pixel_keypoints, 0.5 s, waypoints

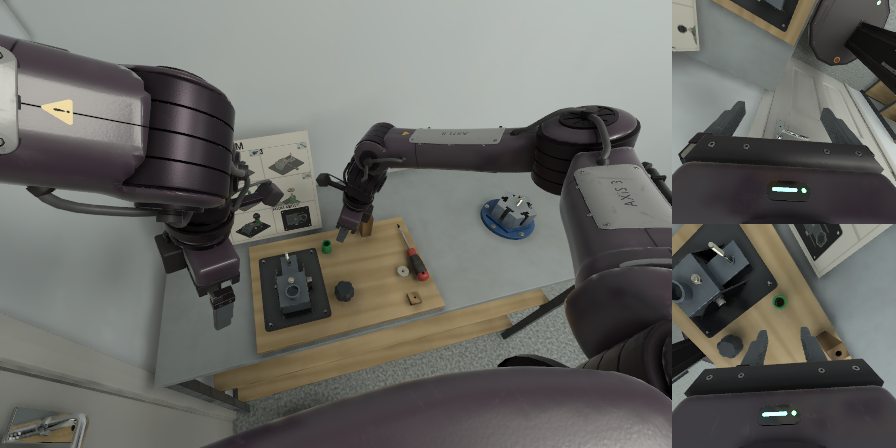R 21 14 761, -20 54 82, 28 -77 58, 47. L -184 86 409, -27 67 70, 56 70 -45, 110. Base. Head -17 52. Camera 750, 0 -61 -79

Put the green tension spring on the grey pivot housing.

R488477565488534554489504553 L364508498 B500500500 E502500
